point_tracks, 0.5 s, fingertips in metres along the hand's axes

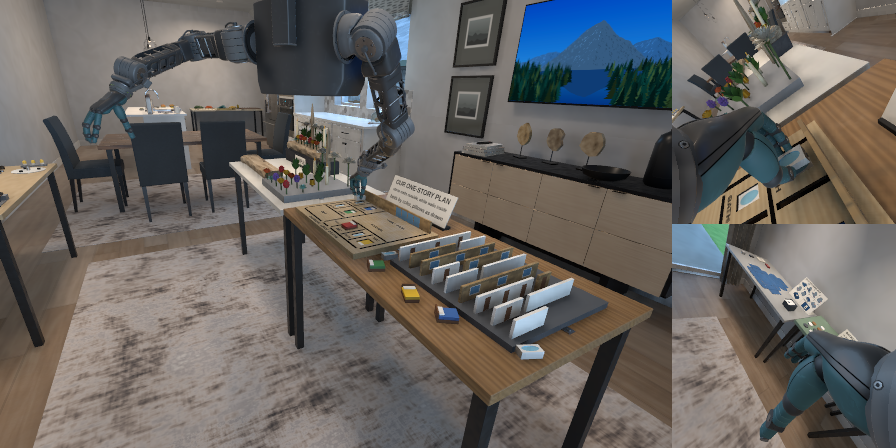R -702 -274 1085, -2 93 37, -53 30 -79, 96, tips 15 -12 123, 21 106 124, 4 106 125, -13 107 122. L 112 -140 1678, -1 93 38, 46 34 -82, 19, tips 15 -28 124, 24 -62 125, 6 -62 125, -10 -43 56. Base. Camera 1366, 2 -93 -37
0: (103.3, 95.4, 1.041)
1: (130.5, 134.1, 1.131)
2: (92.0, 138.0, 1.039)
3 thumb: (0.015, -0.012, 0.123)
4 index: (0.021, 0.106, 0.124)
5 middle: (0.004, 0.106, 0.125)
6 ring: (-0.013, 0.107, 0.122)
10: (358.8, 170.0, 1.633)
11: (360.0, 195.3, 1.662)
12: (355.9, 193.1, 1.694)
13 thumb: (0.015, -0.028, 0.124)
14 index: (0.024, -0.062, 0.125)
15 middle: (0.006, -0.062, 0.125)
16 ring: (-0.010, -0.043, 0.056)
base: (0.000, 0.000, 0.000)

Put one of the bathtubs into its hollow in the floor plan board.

0: (103.3, 95.4, 1.041)
1: (130.5, 134.1, 1.131)
2: (92.1, 138.0, 1.039)
10: (358.6, 170.6, 1.633)
11: (359.2, 195.5, 1.669)
12: (356.6, 194.1, 1.689)
13 thumb: (0.016, -0.043, 0.120)
14 index: (0.023, -0.054, 0.123)
15 middle: (0.006, -0.054, 0.122)
